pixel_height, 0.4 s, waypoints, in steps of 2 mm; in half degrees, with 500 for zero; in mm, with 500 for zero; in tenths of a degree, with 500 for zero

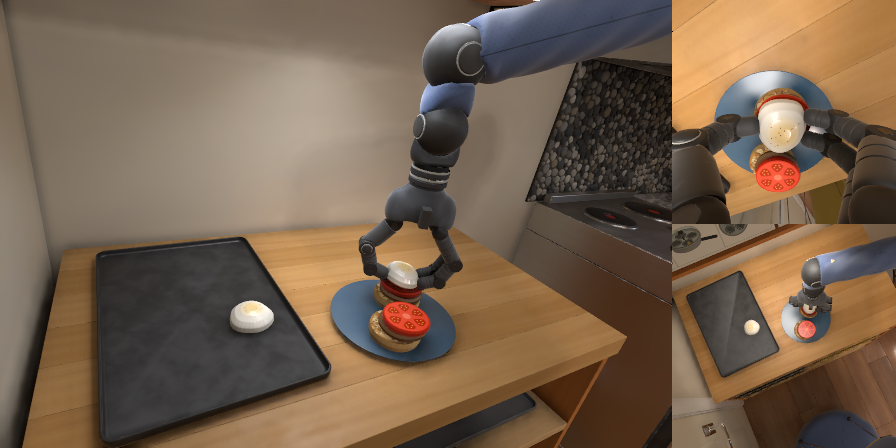R 168 349 576, 0 100 0, 100 0 -5, 46, tips 0 -37 160, 15 31 160, -15 31 160. Base. Camera 1282, 6 41 91, 99 -14 0

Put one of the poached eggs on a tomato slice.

R404269477501500501512t500495508i500509509m500509510
